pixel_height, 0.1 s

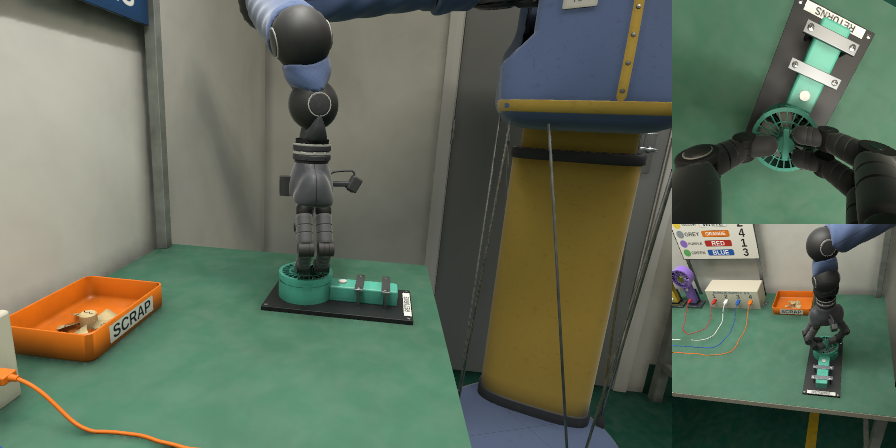R -36 247 674, 0 100 0, 22 0 -98, 16, tips 0 -19 157, 15 19 157, -15 20 158. Base. Camera 304, 1 25 97, 100 -5 0

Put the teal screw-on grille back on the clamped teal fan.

R306262065501468501510t500494501i500504502m500503502 B500500500
